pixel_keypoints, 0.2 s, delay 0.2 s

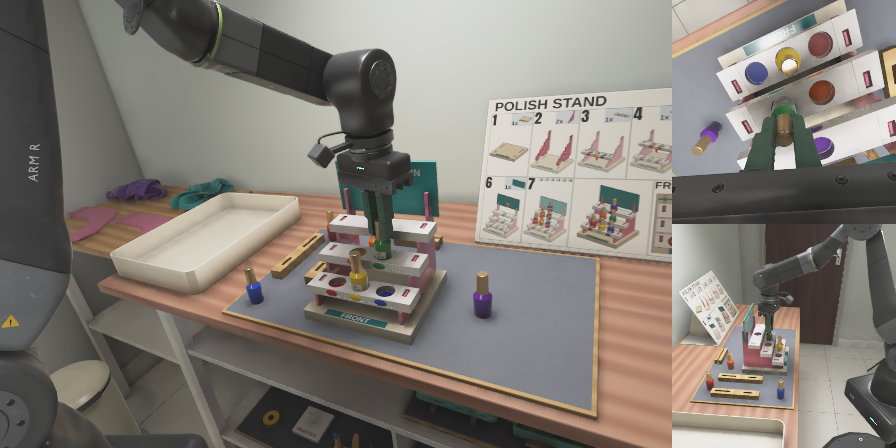R 70 6 641, 16 90 42, -65 -22 72, 15. Base. Camera 436, -16 -90 -41

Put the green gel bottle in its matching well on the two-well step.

R534398502554512495532501508
